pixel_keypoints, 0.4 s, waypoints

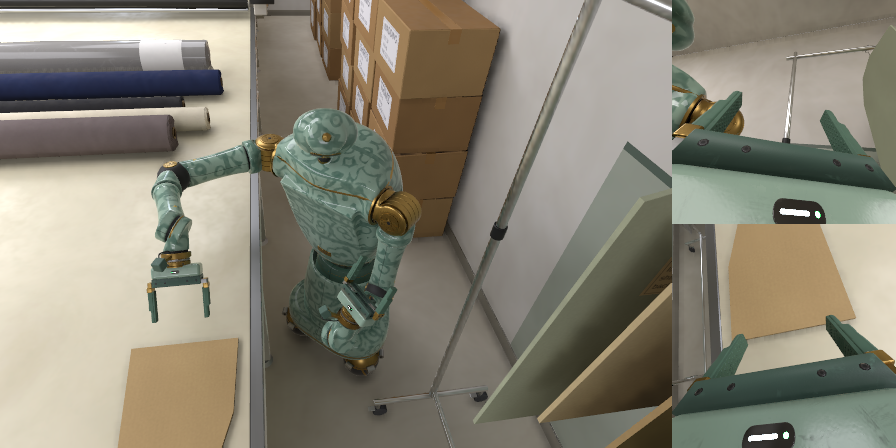R -375 220 1025, 7 100 3, -99 8 -14, 110. L 99 127 1040, 44 -81 -38, 54 58 -61, 110. Camera 961, 4 -74 -67

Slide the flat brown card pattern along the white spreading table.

R340607463373676473316685473 L517628500
